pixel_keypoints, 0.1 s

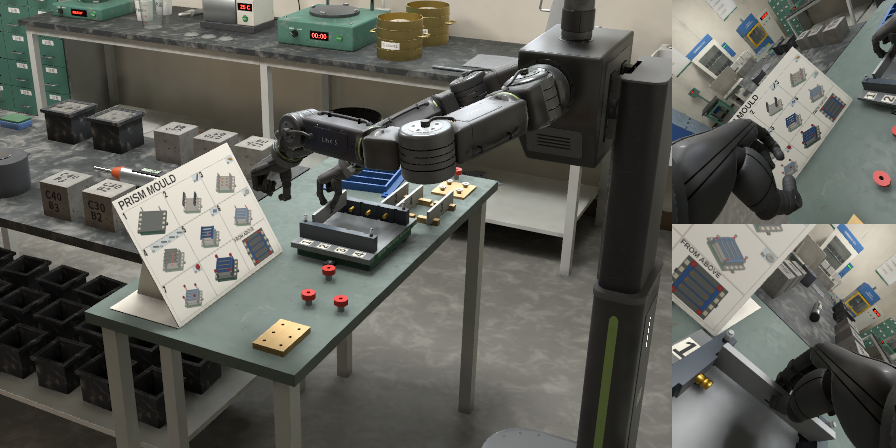R -16 -49 2354, 0 90 43, -88 -21 44, 3, tips 13 31 104, 19 47 105, 6 47 105, -8 36 47, -18 35 43. L -123 -51 1908, 1 91 41, 72 28 -63, 11, tips 14 -23 91, 14 -56 92, 6 -37 62, -8 -34 56, -18 -33 50. Base. Camera 1815, -1 -91 -41

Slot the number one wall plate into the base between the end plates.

R494413503496480504491478502t502518493i499491496m498489494r499501500l500500500 L437379500445465499433458501t500500500i500500500m500500500r500500500l500500500 B500500500
